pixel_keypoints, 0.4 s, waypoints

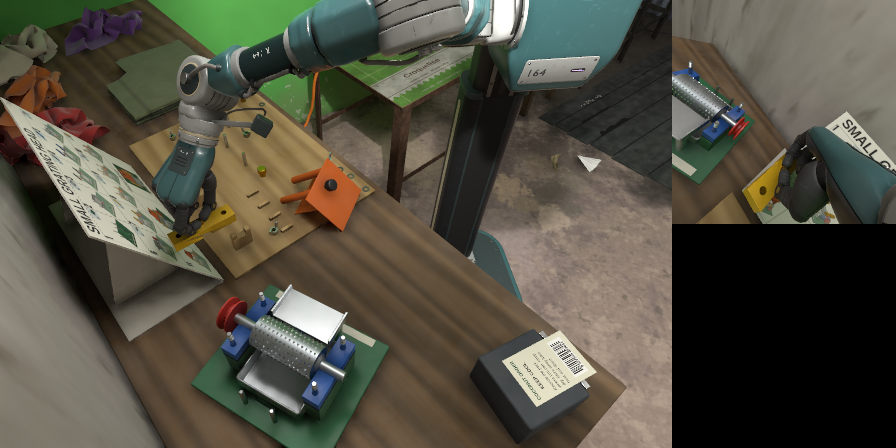R -219 0 764, 0 66 75, -47 66 -59, 0, tips 17 40 106, 18 58 108, 6 45 62, -10 43 56, -22 42 51. Base. Camera 1556, -2 -64 -77

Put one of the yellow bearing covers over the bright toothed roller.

R383520394400591408397607404t503516490i504483489m500500500r500500500l501499501 B500500500
